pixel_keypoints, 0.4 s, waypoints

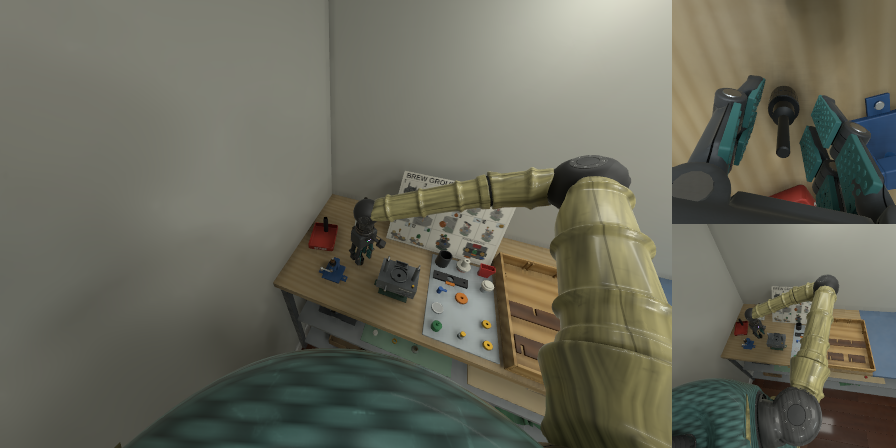R 99 122 883, 0 69 72, -82 41 -39, 44. Base. Head 3 46. Camera 1654, 0 -70 -72

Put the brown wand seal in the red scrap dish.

R526495428528525432517533439 B500500500
